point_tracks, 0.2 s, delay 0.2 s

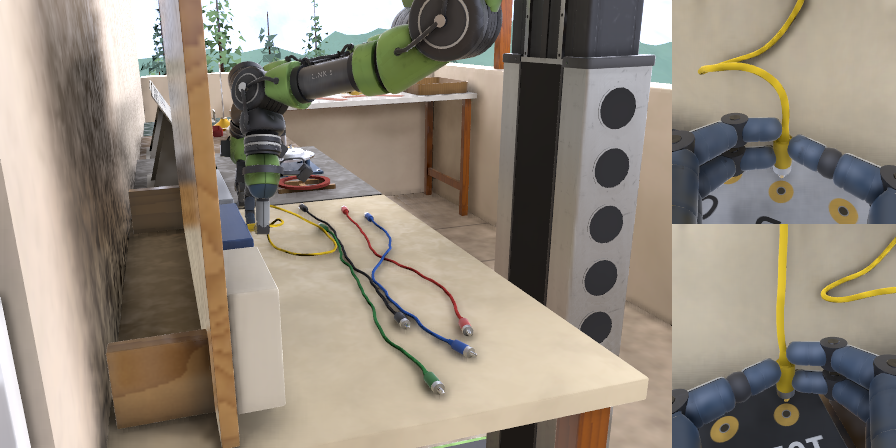R -177 -30 1232, 1 100 6, 32 6 -95, 5, tips 0 -11 127, 12 10 130, -12 12 130. L -136 11 1096, -13 82 56, 20 57 -79, 5, tips 0 11 127, 12 -10 130, -12 -12 130. Base. Camera 395, -3 -95 -30
0: (243.4, 146.1, 1.225)
1: (243.3, 207.7, 1.244)
2: (245.6, 208.1, 1.221)
3: (0.000, -0.011, 0.127)
4: (0.012, 0.010, 0.130)
5: (-0.012, 0.012, 0.130)
10: (261.1, 169.7, 1.029)
11: (257.4, 233.7, 1.086)
12: (256.0, 225.4, 1.106)
13: (0.000, 0.011, 0.127)
14: (0.012, -0.010, 0.130)
15: (-0.012, -0.012, 0.130)
base: (0.000, 0.000, 0.000)

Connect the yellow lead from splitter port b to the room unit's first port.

0: (235.2, 146.9, 1.221)
1: (235.5, 208.7, 1.238)
2: (237.3, 209.0, 1.219)
3: (0.000, 0.004, 0.116)
4: (0.012, -0.002, 0.123)
5: (-0.012, -0.002, 0.123)
10: (251.3, 170.9, 1.025)
11: (248.0, 234.3, 1.084)
12: (247.0, 227.6, 1.100)
13: (0.000, -0.004, 0.117)
14: (0.012, 0.003, 0.123)
15: (-0.012, 0.002, 0.123)
